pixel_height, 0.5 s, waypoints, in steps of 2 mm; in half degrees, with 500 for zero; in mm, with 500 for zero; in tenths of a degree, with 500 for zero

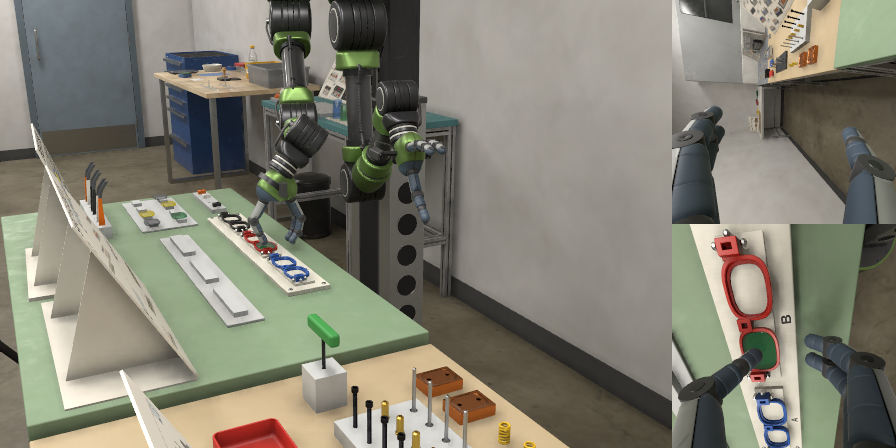R -139 512 1554, -3 100 -2, 90 4 43, 46, tips 0 -32 144, 12 31 147, -12 31 147. L 171 342 1349, 24 31 -92, -8 95 30, 126, tips 0 75 145, 12 -74 147, -12 -74 147. Base. Camera 1429, -1 30 95, 100 2 0

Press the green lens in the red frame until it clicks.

R276233462502499496504t500499503i500502500m500502500 L428183543500500500500i500500500m500500500 B500500500
